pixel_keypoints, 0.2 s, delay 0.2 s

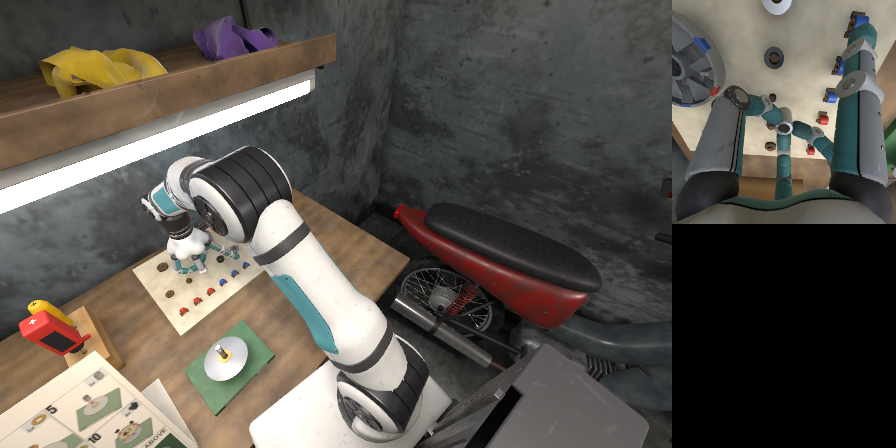R -407 125 814, -1 70 72, 1 72 -70, 16, tips 0 -16 131, 98 -32 141, 10 13 132, -10 13 131, -96 -31 142. Base. Camera 730, 0 -70 -71

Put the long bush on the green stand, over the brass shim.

R352550390371585396368594406t500506496i502499499m496495496r503496496l505502503
